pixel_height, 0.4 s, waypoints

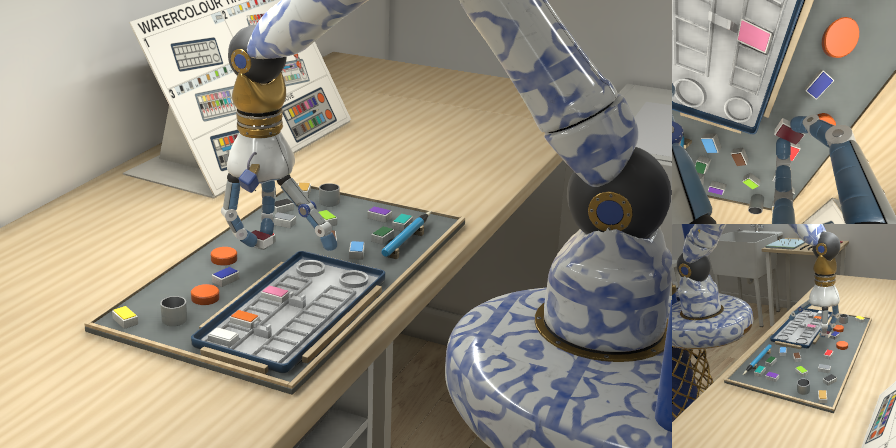R -98 656 1375, 0 100 0, -81 0 59, 82, tips 0 -112 126, 16 8 147, -15 8 147. Base. Camera 716, 0 42 91, 100 0 0

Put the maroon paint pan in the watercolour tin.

R197247066500540501486t500500500i491499496m510499496 B500500500
